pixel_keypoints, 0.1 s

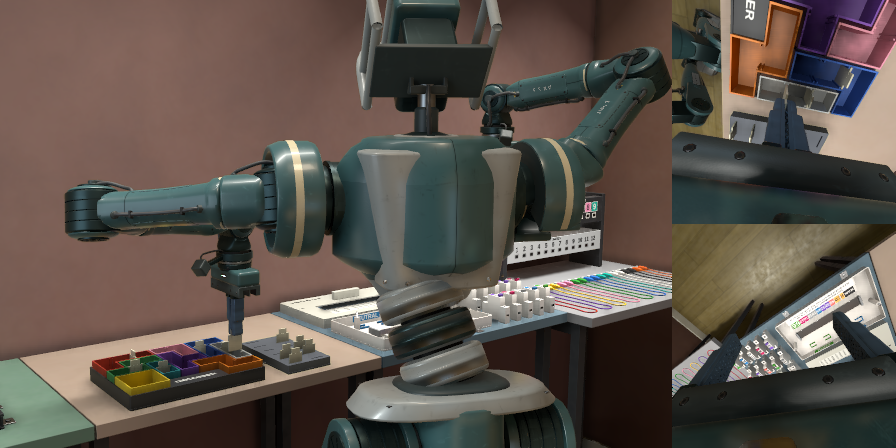R 335 -53 1701, 0 99 15, -97 3 -24, 110. L -194 201 1560, 0 99 15, -59 -12 79, 1. Base. Camera 516, 0 -99 -15

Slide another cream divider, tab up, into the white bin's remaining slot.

R659376500 L399567501398656499401658502 B500500500
